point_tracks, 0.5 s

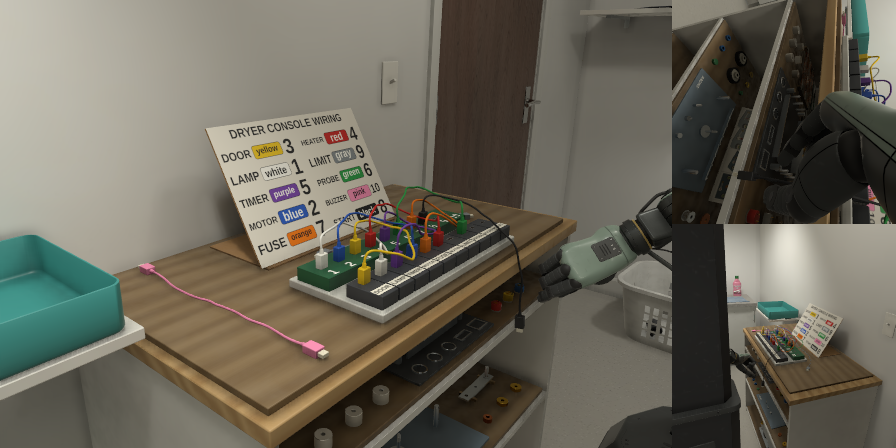R 415 132 1048, -31 51 80, -89 14 -44, 15, tips 19 32 149, 21 80 150, 8 52 90, -13 48 79. Base. Camera 1267, 0 -95 -32
0: (596.4, 263.8, 0.952)
1: (559.2, 290.7, 1.055)
2: (546.2, 294.2, 1.040)
3: (0.019, 0.032, 0.149)
4: (0.021, 0.080, 0.150)
5: (0.008, 0.052, 0.090)
6: (-0.013, 0.048, 0.079)
base: (0.000, 0.000, 0.000)

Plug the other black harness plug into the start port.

0: (568.8, 272.8, 0.936)
1: (550.5, 299.4, 1.041)
2: (532.2, 298.0, 1.040)
3: (0.020, 0.032, 0.149)
4: (0.020, 0.081, 0.150)
5: (0.008, 0.053, 0.089)
6: (-0.014, 0.049, 0.079)
base: (0.000, 0.000, -0.001)
